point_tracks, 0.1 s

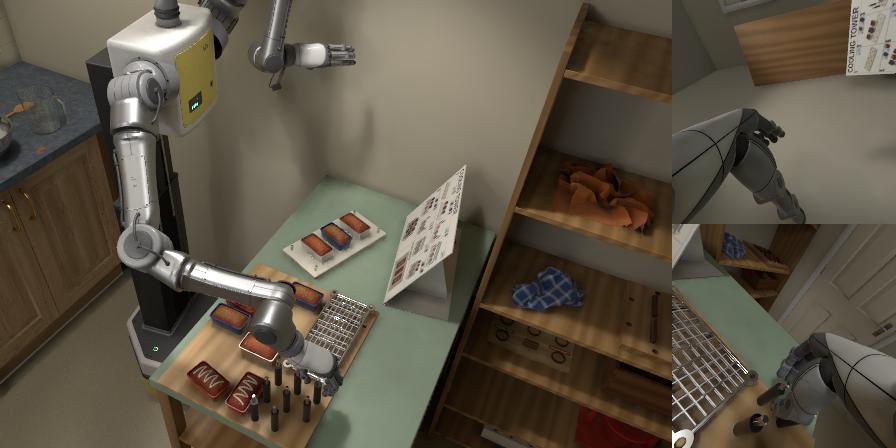R -44 373 1314, -7 75 66, 98 18 -9, 31, tips 15 27 134, 25 75 135, 7 75 135, -11 75 132. L -7 -490 1664, 51 -20 84, -86 -5 51, 104, tips 9 10 133, 25 -112 135, 6 -113 135, -11 -113 131. Camera 1245, 7 -75 -66
0: (319.2, 349.8, 1.234)
1: (306.1, 377.5, 1.316)
2: (327.1, 381.8, 1.311)
3: (0.015, 0.027, 0.134)
4: (0.025, 0.075, 0.135)
5: (0.007, 0.075, 0.135)
6: (-0.011, 0.075, 0.132)
10: (311.2, 58.6, 1.563)
11: (315.6, 62.6, 1.695)
12: (350.7, 58.5, 1.632)
13: (0.009, 0.010, 0.133)
14: (0.025, -0.112, 0.135)
15: (0.006, -0.113, 0.135)
16: (-0.011, -0.113, 0.131)

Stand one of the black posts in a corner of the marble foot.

0: (318.5, 356.0, 1.249)
1: (305.9, 383.2, 1.331)
2: (326.8, 387.4, 1.326)
5: (0.006, 0.075, 0.136)
